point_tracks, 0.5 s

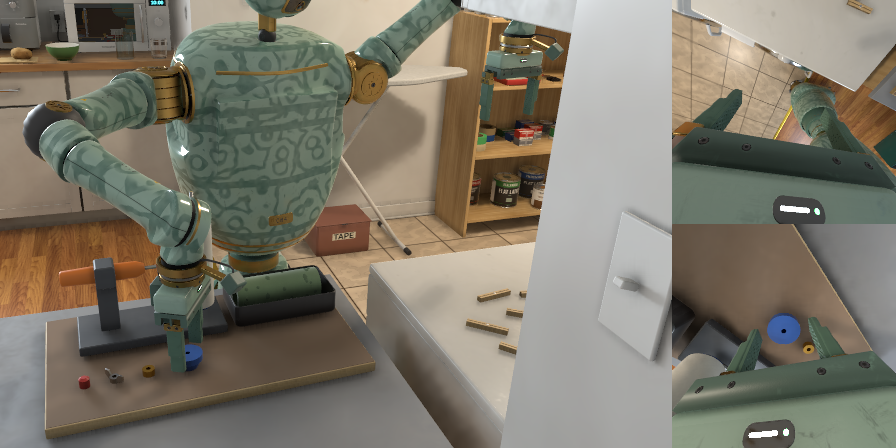R -224 188 1007, -3 91 40, -14 40 -91, 66. L 352 -232 1375, -4 91 40, -86 18 -48, 110. Base. Camera 635, 4 -91 -40
0: (181.7, 277.4, 0.959)
1: (195.6, 332.2, 1.047)
2: (176.2, 364.5, 0.968)
10: (514.6, 50.6, 1.327)
11: (482.2, 113.3, 1.344)
12: (529.1, 107.2, 1.406)
base: (0.000, 0.000, 0.000)

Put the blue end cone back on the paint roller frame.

0: (182.0, 279.4, 0.961)
1: (192.4, 339.8, 1.033)
2: (180.5, 359.8, 0.985)
10: (514.6, 50.6, 1.327)
11: (482.2, 113.2, 1.344)
12: (529.0, 107.1, 1.406)
